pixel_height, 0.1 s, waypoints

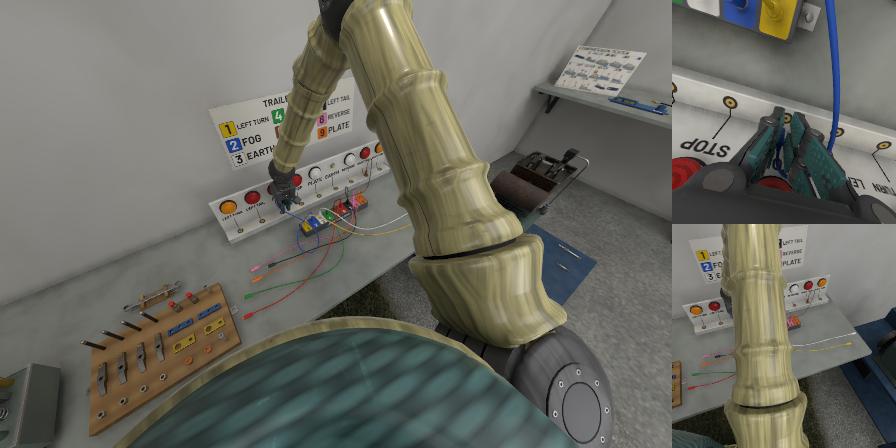R -218 654 673, -18 95 26, -83 0 -56, 11. Base. Head -26 49. Camera 746, 0 76 66, 100 0 0

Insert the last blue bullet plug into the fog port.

R282206081500499500489 B500500500 E501500
